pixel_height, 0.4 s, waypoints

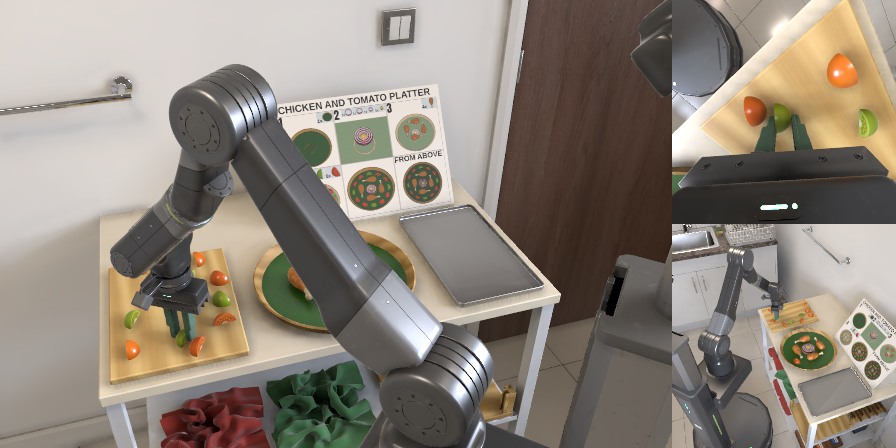R -298 836 889, 0 100 0, -96 0 28, 21. Base. Camera 866, -1 56 83, 100 1 0

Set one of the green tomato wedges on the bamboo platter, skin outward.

R181320053500499500498 B500500500
